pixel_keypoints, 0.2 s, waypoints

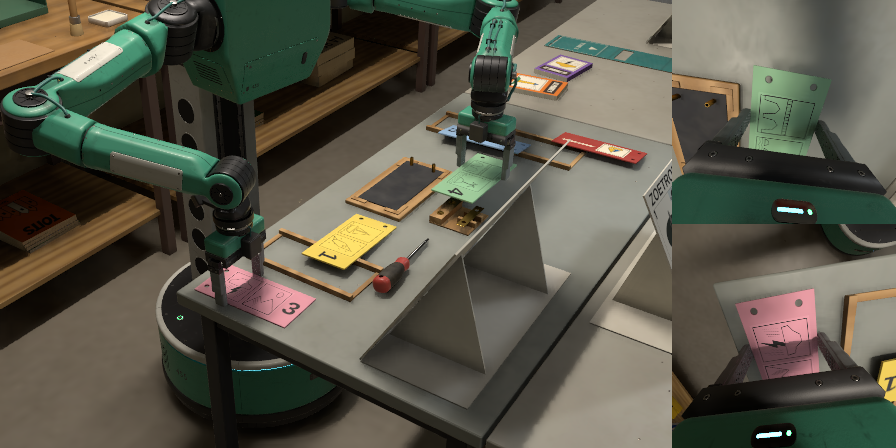R -172 107 1494, 2 85 53, 55 -45 70, 94. L 311 -121 1763, 2 85 53, 80 30 -51, 94. Base. Camera 897, 0 -85 -53

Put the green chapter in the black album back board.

R398503500384611501422565499 L623335503642422504597402502 B500500500
